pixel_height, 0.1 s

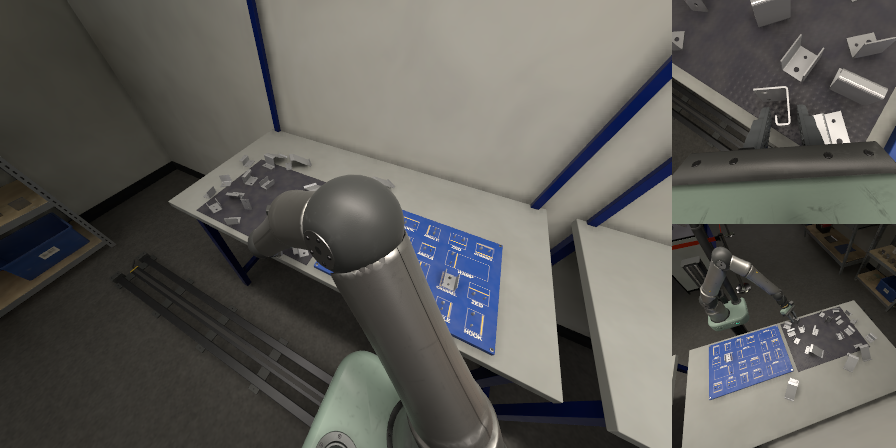R -188 618 441, -8 80 59, 99 0 14, 32. Base. Camera 660, 0 77 64, 100 0 0

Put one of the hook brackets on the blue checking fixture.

R279240042501500500475
